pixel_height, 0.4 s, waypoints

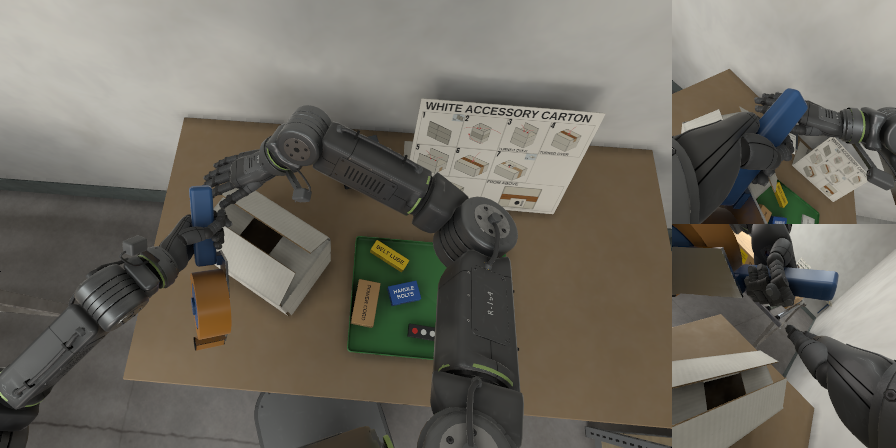R -155 699 295, -7 100 -4, -100 -7 -5, 24, tips 47 87 62, 23 120 82, 4 128 86, -15 122 82, -34 103 71. L -173 633 214, 94 22 26, 34 -50 -80, 0, tips 27 -57 87, 17 -38 94, 4 -24 70, -7 -21 71, -18 -28 73. Base. Camera 1066, 0 95 32, 100 0 0

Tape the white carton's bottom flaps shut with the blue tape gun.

R236197367496466533501t501500500i499500500r500500500l501499501 L300199510525470473500t499479475i500505497m500500495r501501493l504504494 B500500500
